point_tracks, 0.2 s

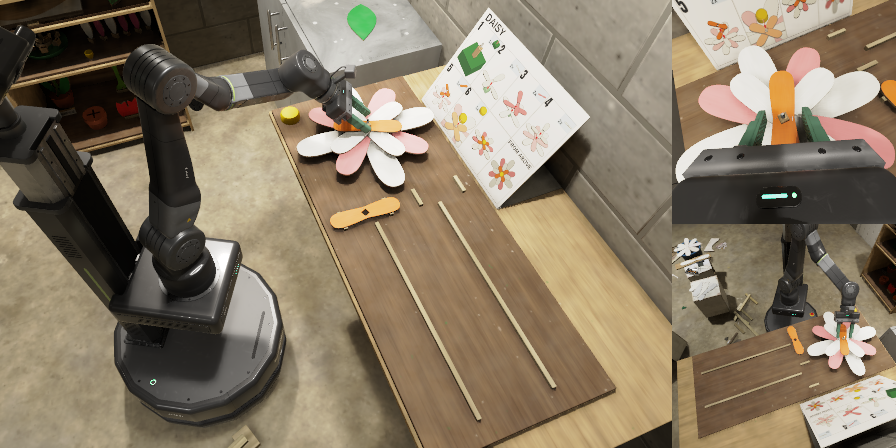R 76 -269 1345, 71 40 58, -1 83 -56, 51. Base. Camera 1873, 1 -56 -83
0: (331.2, 93.7, 1.276)
1: (364.2, 109.3, 1.364)
2: (364.7, 128.9, 1.325)
base: (0.000, 0.000, 0.000)

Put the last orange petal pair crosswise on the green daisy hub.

0: (324.7, 86.5, 1.256)
1: (358.7, 102.7, 1.345)
2: (359.0, 122.8, 1.304)
